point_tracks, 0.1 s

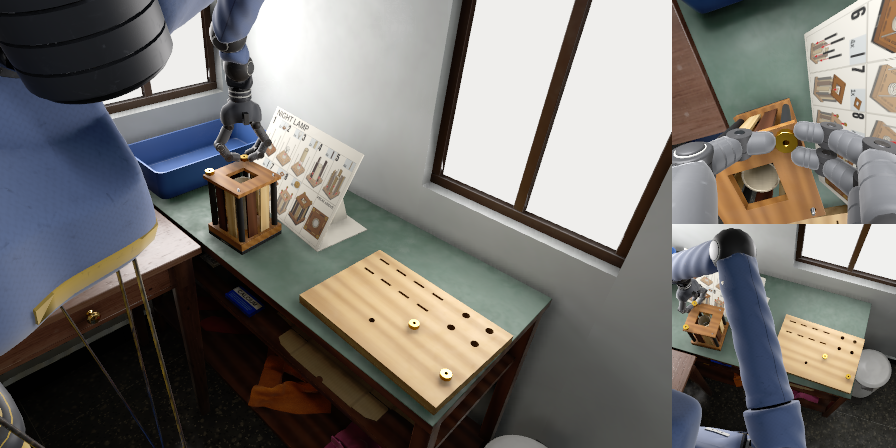R -264 -186 1405, -5 83 55, 89 -21 40, 17, tips 0 -21 159, 15 19 160, -15 19 160. Camera 1611, 5 -83 -56
0: (240.4, 118.2, 1.339)
1: (236.2, 159.1, 1.398)
2: (248.9, 157.1, 1.412)
3: (0.000, -0.021, 0.159)
4: (0.015, 0.019, 0.160)
5: (-0.015, 0.019, 0.160)

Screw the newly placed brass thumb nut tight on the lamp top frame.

0: (240.9, 118.5, 1.339)
1: (237.1, 159.3, 1.399)
2: (249.0, 157.4, 1.413)
3: (0.000, -0.023, 0.159)
4: (0.015, 0.014, 0.160)
5: (-0.015, 0.017, 0.160)
